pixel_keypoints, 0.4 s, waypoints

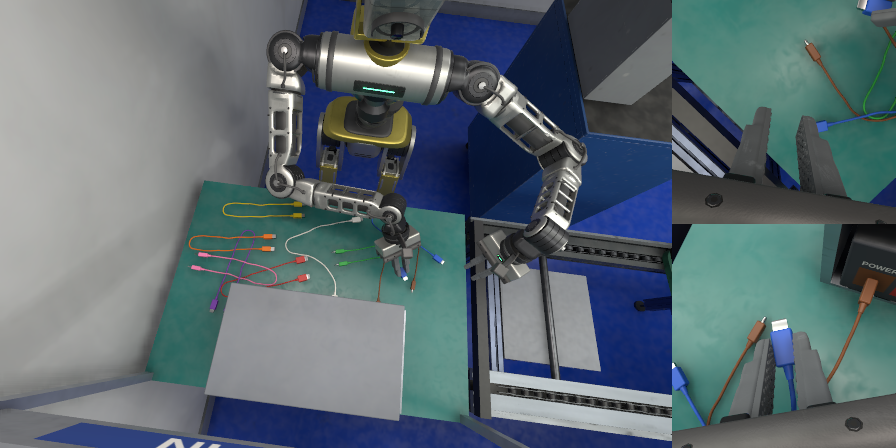R 184 128 875, 23 79 57, -90 39 -18, 16. L 353 120 804, -34 47 81, -45 -84 29, 22. Base. Camera 971, 4 -35 -94

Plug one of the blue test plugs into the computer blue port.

R533526504536578496529579502 L672541499 B500500500
